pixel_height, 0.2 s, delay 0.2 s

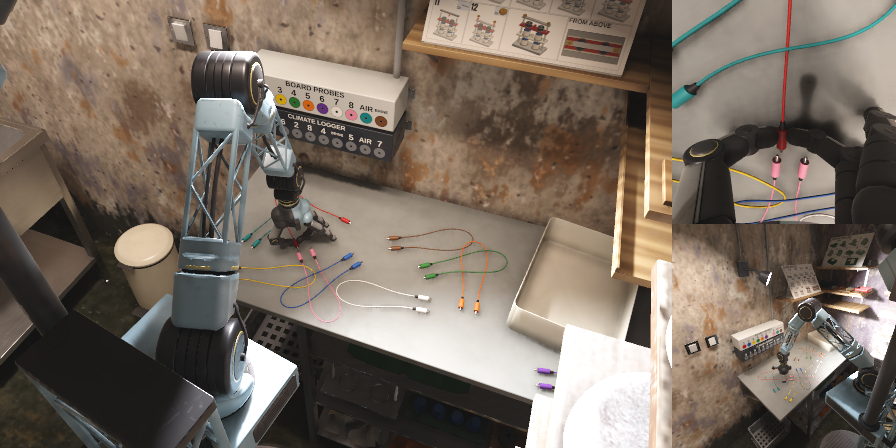R -142 1232 1120, 4 100 2, 92 -5 38, 8, tips 0 -19 157, 30 109 169, 0 13 160, -30 109 169. Base. Camera 1239, -1 72 70, 100 2 0

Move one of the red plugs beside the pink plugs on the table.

R295242006499500501511t500493500i500502499m500509500r500501499 B500500500
